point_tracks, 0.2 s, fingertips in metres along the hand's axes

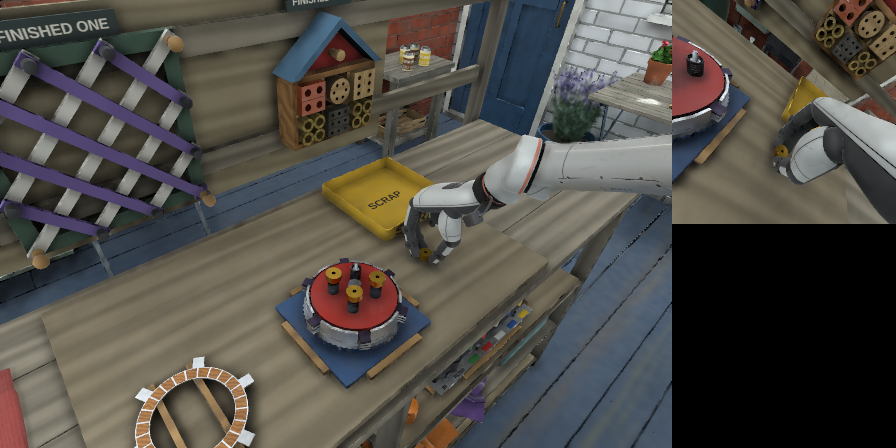R 188 58 849, -3 78 62, -64 -49 59, 15, tips 20 49 176, 33 86 178, 9 85 177, -14 61 79, -31 59 72. Base. Camera 614, 3 -78 -63
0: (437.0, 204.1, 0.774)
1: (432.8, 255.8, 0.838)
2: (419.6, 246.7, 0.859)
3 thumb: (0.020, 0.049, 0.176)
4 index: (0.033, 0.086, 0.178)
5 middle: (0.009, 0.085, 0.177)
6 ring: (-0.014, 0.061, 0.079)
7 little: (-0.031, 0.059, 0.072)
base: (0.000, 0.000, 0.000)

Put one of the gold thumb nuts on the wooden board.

0: (437.1, 204.7, 0.775)
1: (430.0, 254.4, 0.843)
2: (422.4, 249.1, 0.855)
3 thumb: (0.023, 0.067, 0.169)
4 index: (0.032, 0.076, 0.175)
5 middle: (0.008, 0.077, 0.173)
6 ring: (-0.015, 0.061, 0.079)
